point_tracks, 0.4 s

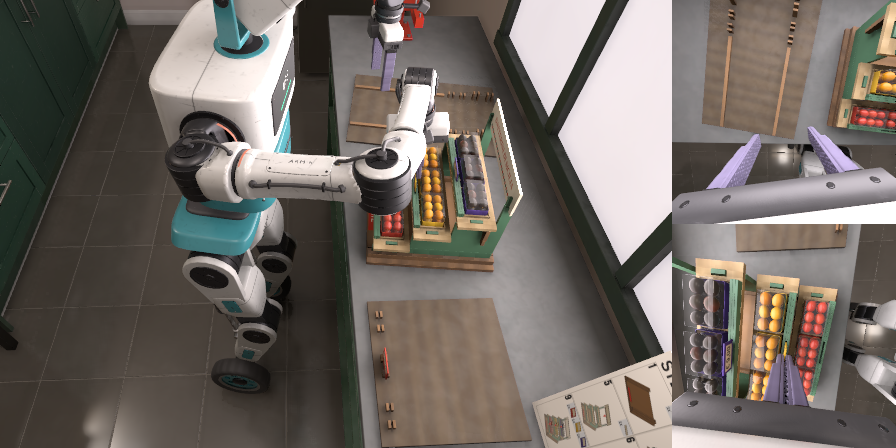R 188 -124 1151, 10 57 81, -99 1 12, 3. L 120 -402 1313, -4 61 79, 21 78 -59, 86. Base. Camera 1816, 4 -61 -79
0: (416.0, 134.5, 1.053)
1: (419.2, 170.7, 1.150)
2: (409.6, 171.0, 1.152)
10: (384.6, 33.6, 1.217)
11: (384.8, 86.3, 1.281)
12: (374.4, 62.8, 1.344)
base: (0.000, 0.000, 0.000)

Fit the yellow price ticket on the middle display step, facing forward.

0: (415.7, 138.7, 1.054)
1: (419.4, 172.9, 1.153)
2: (408.8, 173.1, 1.156)
